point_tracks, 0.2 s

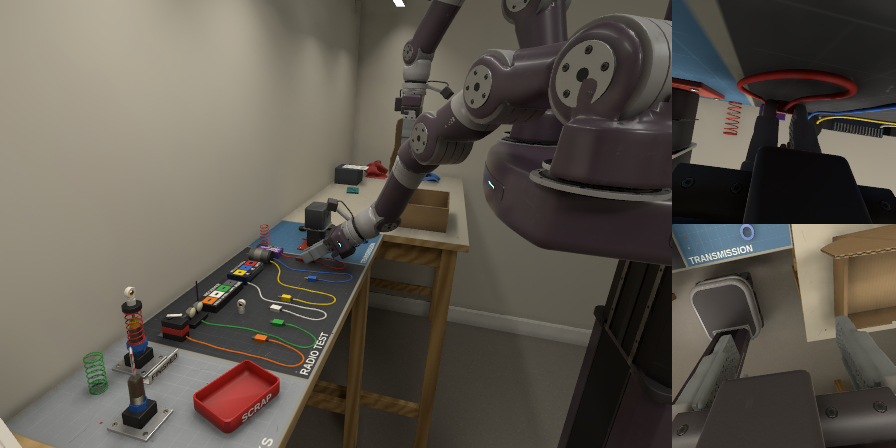R 200 -227 1078, -5 94 33, 27 -31 91, 94. L -70 79 992, -83 44 34, -22 31 -93, 15. Base. Camera 1281, 4 -94 -33
0: (412.7, 94.6, 1.038)
1: (405.5, 143.0, 1.026)
2: (409.7, 138.1, 1.130)
10: (347.1, 233.7, 0.950)
11: (305.4, 257.0, 0.976)
12: (309.3, 251.7, 1.008)
base: (0.000, 0.000, 0.000)

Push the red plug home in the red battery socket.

0: (412.7, 94.6, 1.038)
1: (405.4, 143.0, 1.027)
2: (409.7, 138.1, 1.130)
10: (346.3, 227.5, 0.943)
11: (305.3, 250.0, 0.975)
12: (307.6, 247.0, 0.994)
